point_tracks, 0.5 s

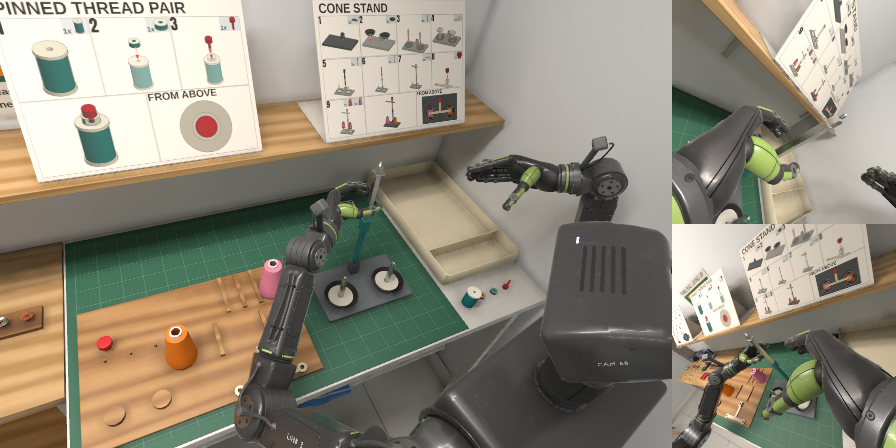R 324 -78 852, -88 48 -5, -41 -68 60, 96, tips 15 -12 123, 21 106 124, 4 106 125, -13 107 122, -28 104 102. L 77 -58 924, 90 -19 38, 41 66 -63, 50, tips 15 -14 124, 23 -80 125, 6 -79 125, -10 -40 66, -21 -39 59. Base. Camera 1681, 14 -70 -70
0: (536.8, 159.1, 0.859)
1: (506.8, 204.0, 0.817)
2: (471.6, 169.3, 0.887)
3: (0.015, -0.012, 0.123)
4: (0.021, 0.106, 0.124)
5: (0.004, 0.106, 0.125)
6: (-0.013, 0.107, 0.122)
7: (-0.028, 0.104, 0.102)
10: (320.3, 207.0, 0.878)
11: (375.7, 207.3, 0.902)
12: (361.7, 188.4, 0.946)
13: (0.015, -0.014, 0.124)
14: (0.023, -0.080, 0.125)
15: (0.006, -0.079, 0.125)
16: (-0.010, -0.040, 0.066)
17: (-0.021, -0.039, 0.059)
base: (0.000, 0.000, 0.000)

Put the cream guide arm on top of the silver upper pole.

10: (306.8, 206.8, 0.866)
11: (363.2, 210.5, 0.889)
12: (350.6, 190.9, 0.935)
14: (0.024, -0.080, 0.126)
15: (0.006, -0.080, 0.126)
17: (-0.021, -0.039, 0.060)
